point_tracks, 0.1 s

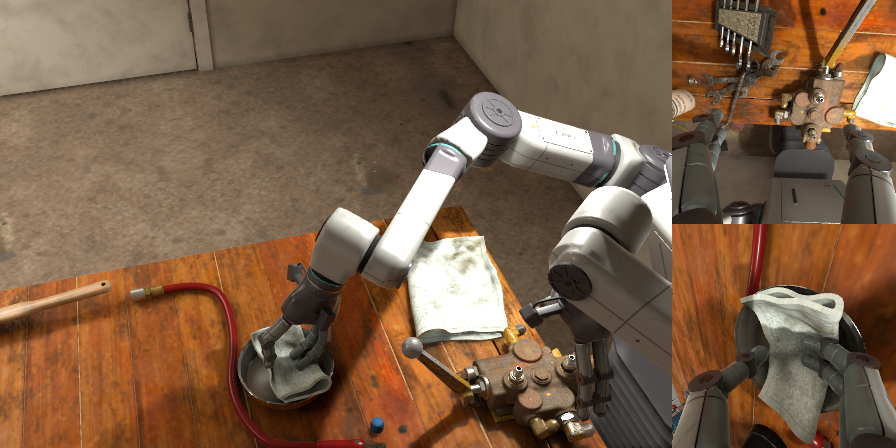R -80 210 1168, -39 80 46, 79 4 61, 36, tips 0 -26 145, 12 26 146, -12 27 146. L 296 178 972, 0 73 68, -27 -65 71, 126, tips 0 75 145, 12 -74 147, -12 -74 147. Camera 1853, 0 -73 -68
0: (313.3, 299.8, 1.114)
1: (269.0, 358.8, 1.151)
2: (298.7, 356.2, 1.186)
3: (0.000, -0.026, 0.145)
4: (0.012, 0.026, 0.146)
5: (-0.012, 0.027, 0.146)
10: (583.2, 298.3, 0.891)
11: (536.7, 317.9, 1.024)
12: (591.0, 406.2, 0.921)
13: (0.000, 0.075, 0.145)
14: (0.012, -0.074, 0.147)
15: (-0.012, -0.074, 0.147)

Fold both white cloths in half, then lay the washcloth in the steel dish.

0: (312.9, 299.7, 1.113)
1: (269.1, 358.6, 1.152)
2: (297.8, 356.1, 1.185)
3: (0.000, -0.024, 0.145)
4: (0.012, 0.025, 0.146)
5: (-0.012, 0.026, 0.146)
10: (583.2, 298.0, 0.891)
11: (536.7, 317.8, 1.024)
12: (591.0, 406.0, 0.921)
